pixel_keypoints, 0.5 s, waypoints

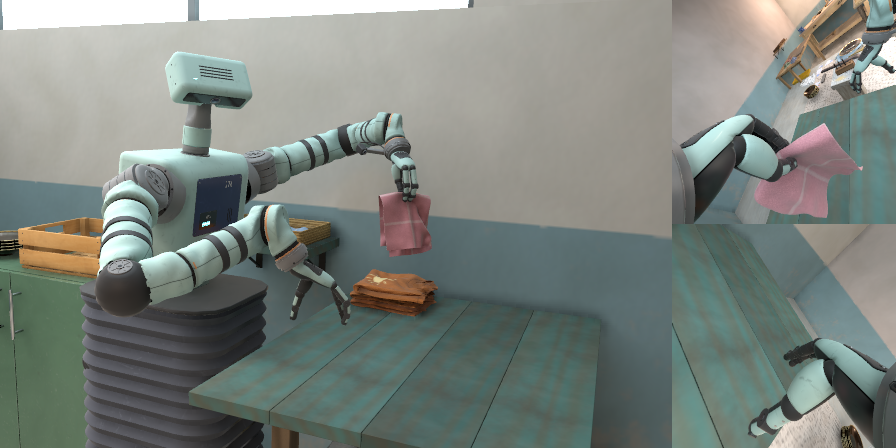R -33 178 1204, -3 99 16, 100 4 -5, 81, tips 13 -10 103, 18 89 104, 4 88 105. L 160 -62 1450, 4 100 -1, -36 2 93, 0, tips 13 -34 103, 17 -47 105, 4 -47 104. Base. Camera 1324, 3 -99 -16

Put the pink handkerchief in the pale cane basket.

R484545500456633500508637500t500500500i500500500m500500500 L564381501564458500568458500t501495498i500504499m500501500 B481482617
